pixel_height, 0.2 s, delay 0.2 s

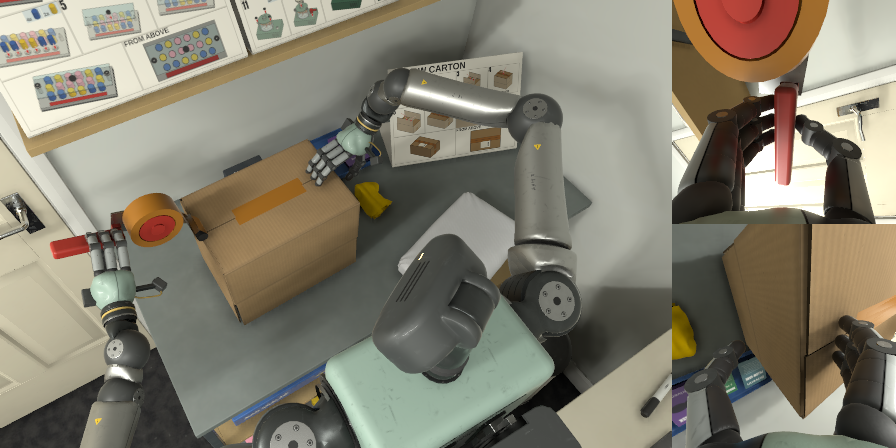R 3 1018 828, -48 83 -30, -70 -56 -44, 105, tips 0 -56 146, 23 68 146, 0 67 145, -23 67 146. L -454 877 542, -38 -10 92, -42 91 -8, 17, tips 0 20 145, 23 -16 146, 0 -14 146, -23 -13 145. Camera 1258, 0 83 56, 100 -1 0

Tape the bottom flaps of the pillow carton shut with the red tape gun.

R334176233501500497485t500500500i500494502m500494502r500494501 L087261341521498466485t500476489i500509497m500512496r500511496
